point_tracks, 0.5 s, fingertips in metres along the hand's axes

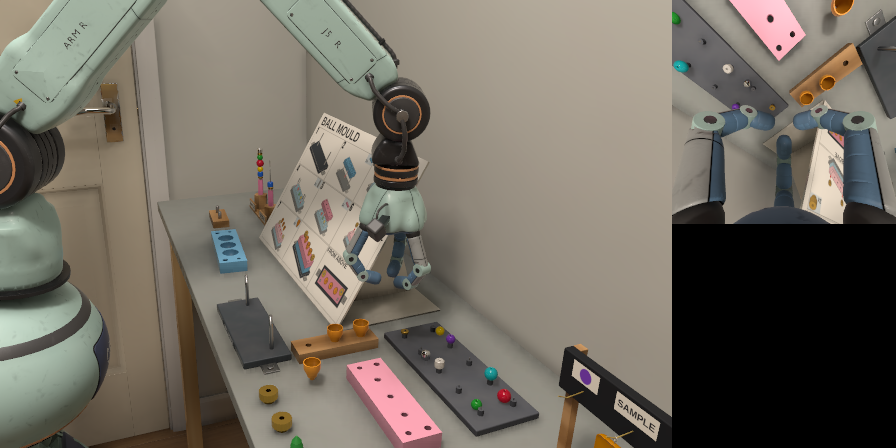R 77 84 908, -3 93 37, -65 -30 70, 23, tips 0 -20 132, 17 10 132, -17 10 132. Base. Camera 514, 1 -93 -35
0: (393.0, 203.0, 0.864)
1: (398.8, 286.5, 0.893)
2: (377.5, 275.6, 0.924)
3 thumb: (0.000, -0.020, 0.132)
4 index: (0.017, 0.010, 0.132)
5 middle: (-0.017, 0.010, 0.132)
base: (0.000, 0.000, 0.000)

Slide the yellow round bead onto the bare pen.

0: (443.9, 233.1, 0.914)
1: (449.8, 311.4, 0.942)
2: (426.5, 301.5, 0.971)
4 index: (0.018, 0.009, 0.132)
